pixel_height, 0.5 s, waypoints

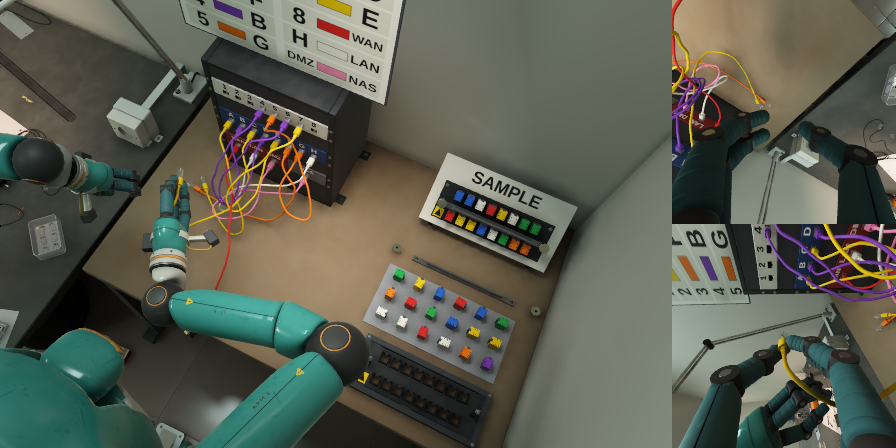R -266 897 503, -8 10 99, 5 99 -9, 13, tips 0 -8 145, 12 10 145, -12 33 146. L -392 964 531, 18 93 31, -97 21 -7, 31, tips 0 25 145, 12 -24 146, -12 -23 146. Base. Camera 1171, 3 90 43, 100 -3 0

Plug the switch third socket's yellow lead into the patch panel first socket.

R185146302485533562487t500516492i500478488m500499500 L113168199536559508501t500500500i500499500m500501500 B500500500
